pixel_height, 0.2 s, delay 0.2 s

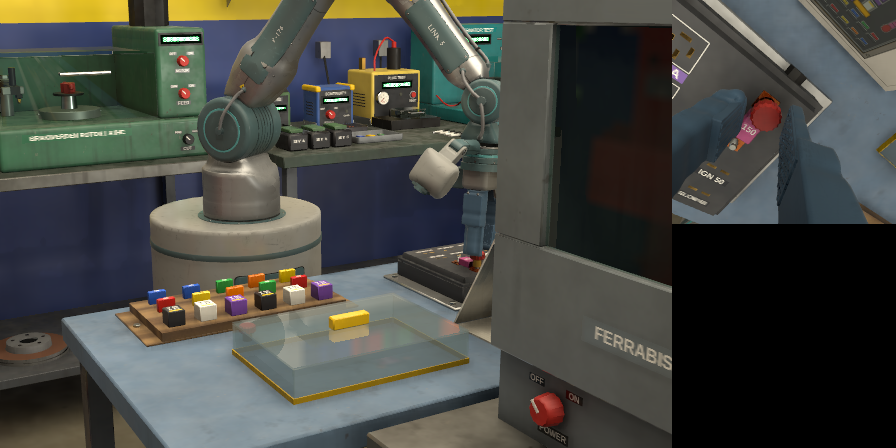R 234 410 1507, -7 99 -8, -59 -11 -80, 31. Base. Camera 499, 0 24 97, 100 0 0

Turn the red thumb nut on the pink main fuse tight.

R473254077500500500488 B500500500
